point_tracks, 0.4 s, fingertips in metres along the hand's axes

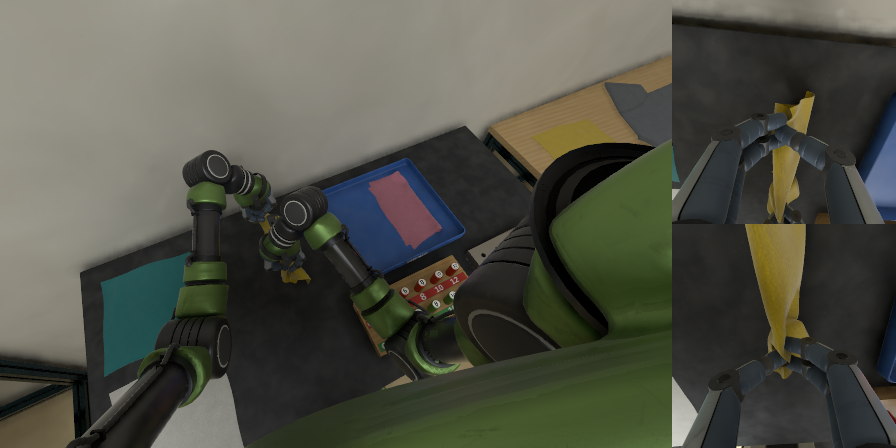R -125 107 792, 0 50 86, 90 -38 22, 0, tips 0 -4 141, 12 6 144, -12 7 144. L -205 -24 858, 0 50 87, 90 -37 22, 0, tips 0 -1 139, 12 -6 144, -12 -3 143. Base. Camera 821, 0 -50 -86
0: (278.6, 244.0, 0.688)
1: (282.4, 266.5, 0.790)
2: (289.7, 263.3, 0.794)
3 thumb: (0.000, -0.004, 0.141)
4 index: (0.012, 0.006, 0.144)
5 middle: (-0.012, 0.007, 0.144)
10: (250.6, 188.3, 0.755)
11: (264.2, 212.9, 0.861)
12: (257.3, 215.6, 0.856)
13 thumb: (0.000, -0.001, 0.139)
14 index: (0.012, -0.006, 0.144)
15 middle: (-0.012, -0.003, 0.143)
base: (0.000, 0.000, 0.000)

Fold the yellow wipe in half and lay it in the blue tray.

0: (276.8, 247.0, 0.696)
1: (280.7, 268.9, 0.797)
2: (288.0, 265.7, 0.802)
3 thumb: (0.000, 0.014, 0.130)
4 index: (0.012, -0.010, 0.136)
5 middle: (-0.012, -0.011, 0.135)
10: (248.5, 192.0, 0.762)
11: (262.3, 215.9, 0.868)
12: (255.4, 218.6, 0.863)
13 thumb: (0.000, -0.015, 0.130)
14 index: (0.012, 0.010, 0.136)
15 middle: (-0.012, 0.010, 0.136)
